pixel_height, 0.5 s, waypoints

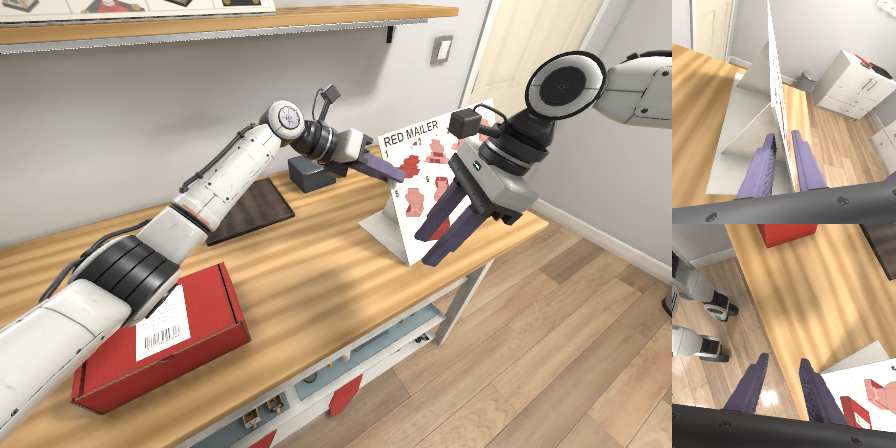R 153 324 306, -34 94 0, 0 0 100, 45. L 123 305 491, 82 52 23, 51 -50 -70, 23. Base. Head 0 42. Camera 493, 0 67 74, 100 0 0

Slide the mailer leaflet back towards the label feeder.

R427245169 L390175189500500500477 B500500500 E501500
